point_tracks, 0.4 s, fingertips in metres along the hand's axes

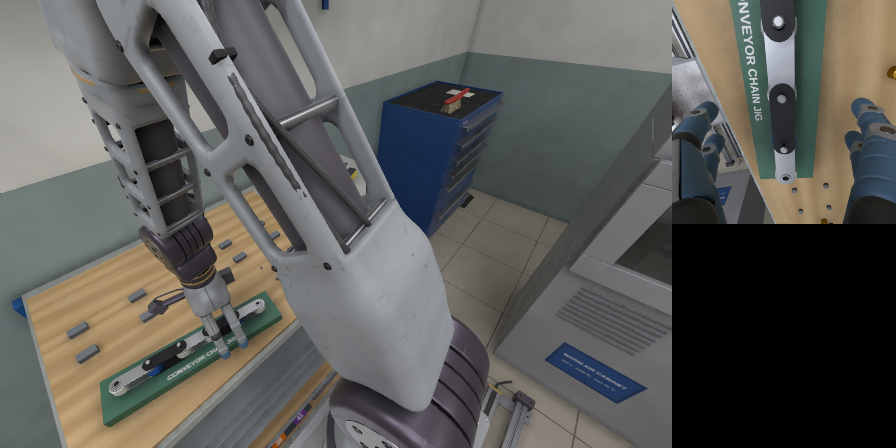R -246 208 585, 0 76 65, -60 -52 61, 126, tips 18 -71 147, 18 73 147, -18 73 147, -18 -73 147. Base. Camera 604, 0 -76 -65
0: (203.4, 285.5, 0.507)
1: (233.4, 346.8, 0.540)
2: (210.1, 296.5, 0.629)
3 thumb: (0.018, -0.071, 0.147)
4 index: (0.018, 0.073, 0.147)
5 middle: (-0.018, 0.073, 0.147)
6 ring: (-0.018, -0.073, 0.147)
base: (0.000, 0.000, 0.000)

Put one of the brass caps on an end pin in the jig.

0: (210.1, 259.9, 0.524)
1: (236.3, 316.1, 0.565)
2: (217.2, 279.0, 0.638)
3 thumb: (0.018, -0.056, 0.146)
4 index: (0.018, 0.057, 0.146)
5 middle: (-0.018, 0.056, 0.146)
6 ring: (-0.018, -0.055, 0.146)
